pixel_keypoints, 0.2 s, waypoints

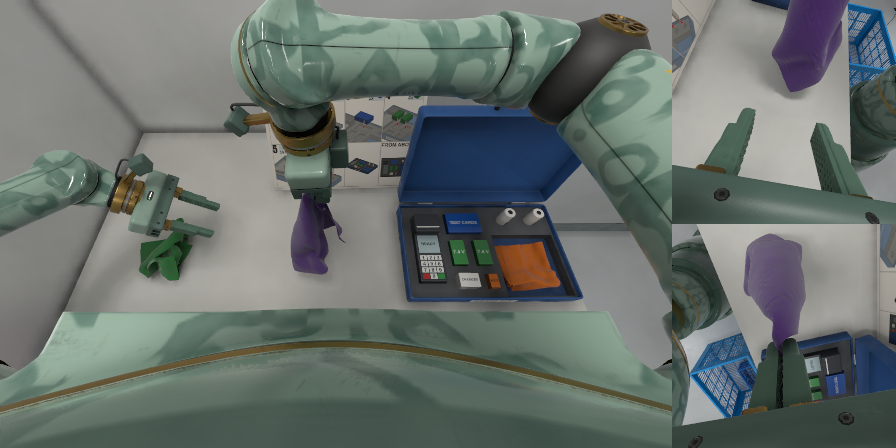R -21 -48 411, 10 44 89, 1 -90 44, 2. L -258 -10 538, 77 29 57, 0 89 -46, 51. Base. Head 0 63. Camera 671, 0 -45 -89

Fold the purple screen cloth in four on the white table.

R489347459506452462506429469 L324465507388517501394471501 B500500500
